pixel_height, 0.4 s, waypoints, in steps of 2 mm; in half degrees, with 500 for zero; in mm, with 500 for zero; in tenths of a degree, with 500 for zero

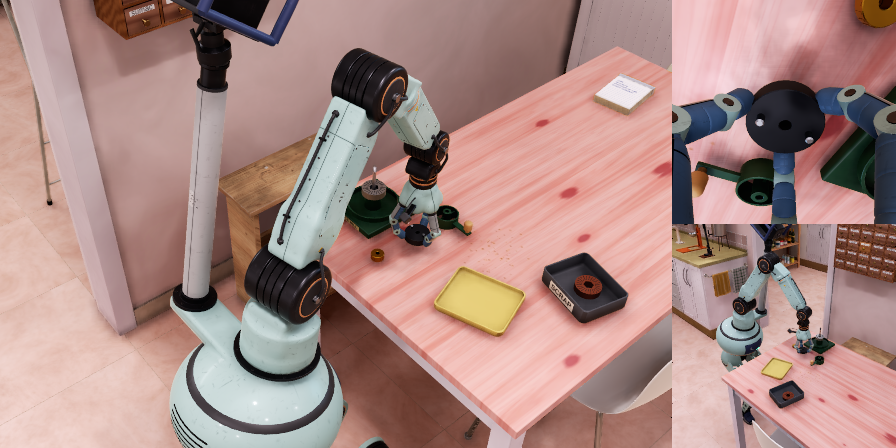R 191 1268 1373, 0 100 0, -55 0 84, 50, tips 0 -33 146, 29 17 146, -28 16 146. Base. Camera 2056, 0 67 74, 100 0 0

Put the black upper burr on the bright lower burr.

R415195442499501499485t500511496i486492495m513492495 B500500500
